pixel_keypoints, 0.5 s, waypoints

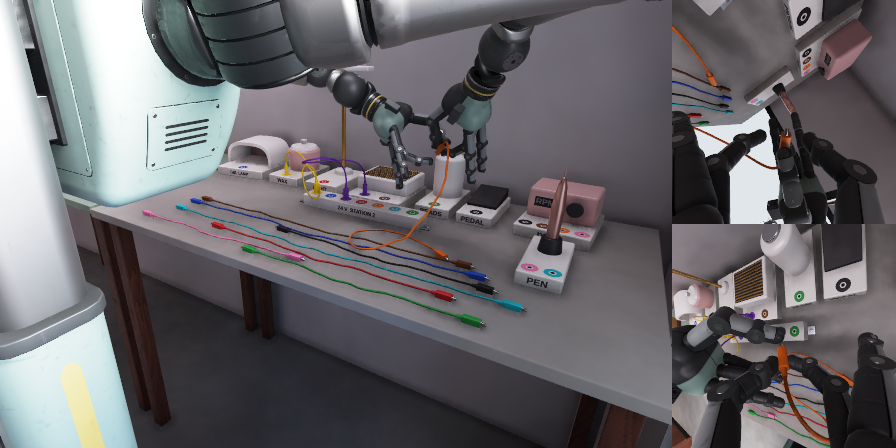R 216 -157 870, -21 53 82, 73 65 -23, 4, tips 0 -13 143, 23 87 141, 0 9 146, -23 89 140. L 205 -155 893, 75 61 -25, 66 -71 23, 39, tips 0 29 145, 23 -101 130, 0 -28 147, -23 -96 135. Base. Camera 1180, -1 -92 -39

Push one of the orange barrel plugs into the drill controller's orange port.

R647308480615373482621382482t500537473i500500500m500449450r500500500 L541325510594356511576387510t500500500i500498499m500500500r500495495 B500500500
